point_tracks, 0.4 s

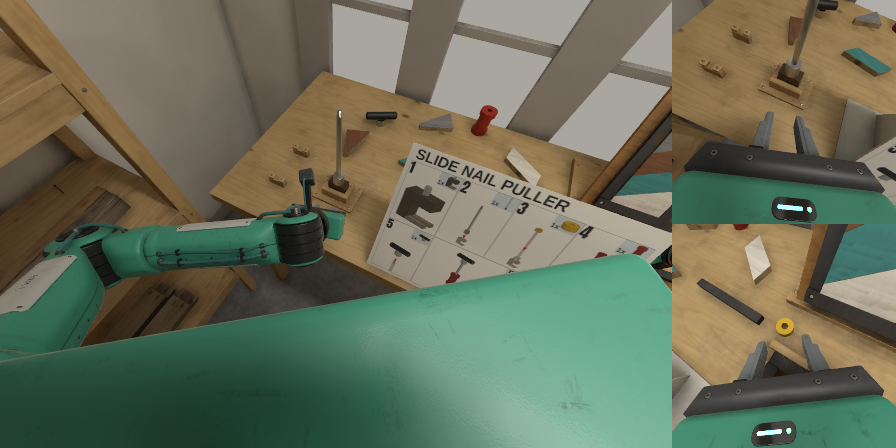R 641 20 652, -14 -25 96, 98 -18 10, 52. L -25 -30 638, 16 -25 96, 98 18 -11, 30. Base. Camera 635, 0 -50 -87
0: (672.9, 248.5, 0.537)
1: (592.8, 234.3, 0.649)
2: (619.6, 228.7, 0.656)
10: (311.9, 223.3, 0.523)
11: (334.8, 212.1, 0.635)
12: (313.6, 208.4, 0.641)
base: (0.000, 0.000, 0.000)

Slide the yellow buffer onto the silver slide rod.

0: (646.3, 238.3, 0.580)
1: (575.2, 225.9, 0.690)
2: (600.2, 220.6, 0.698)
